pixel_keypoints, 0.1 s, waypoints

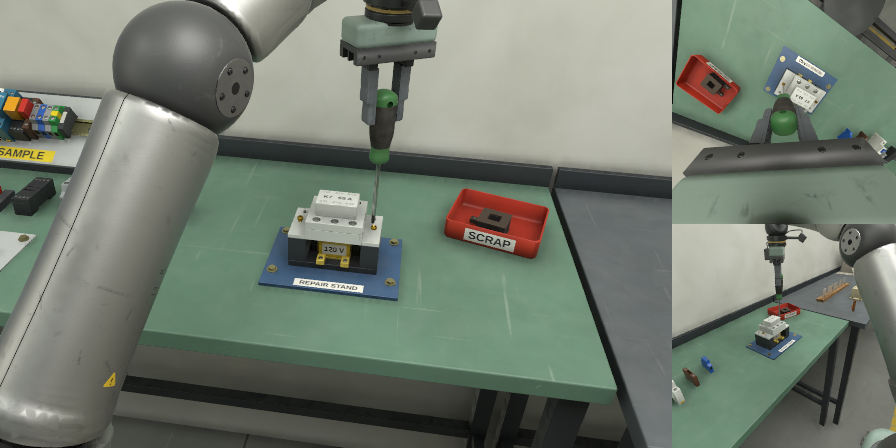R 61 -147 777, -4 84 54, -90 21 -39, 31. Camera 535, 4 -84 -54

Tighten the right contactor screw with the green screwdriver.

R555192499548324509545342489
